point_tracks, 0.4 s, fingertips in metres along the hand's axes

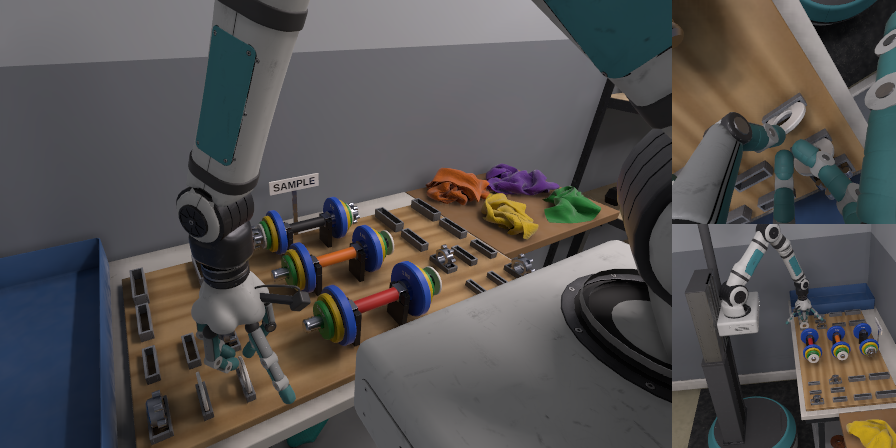R -146 197 590, -1 86 50, -88 23 -41, 13, tips 0 -12 143, 109 -35 133, 9 13 144, -9 13 144, -109 -35 133. Base. Camera 561, 1 -87 -50
0: (229.0, 291.7, 0.529)
1: (249.4, 349.1, 0.596)
2: (228.2, 357.0, 0.583)
3 thumb: (0.000, -0.012, 0.143)
4 index: (0.109, -0.035, 0.133)
5 middle: (0.009, 0.013, 0.144)
6 ring: (-0.009, 0.013, 0.144)
7 little: (-0.109, -0.035, 0.133)
base: (0.000, 0.000, 0.000)

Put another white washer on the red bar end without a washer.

0: (229.7, 294.5, 0.531)
1: (251.1, 351.0, 0.599)
2: (227.1, 360.0, 0.583)
3 thumb: (0.000, -0.014, 0.147)
4 index: (0.112, -0.036, 0.130)
5 middle: (0.009, 0.013, 0.147)
6 ring: (-0.009, 0.013, 0.147)
7 little: (-0.112, -0.037, 0.129)
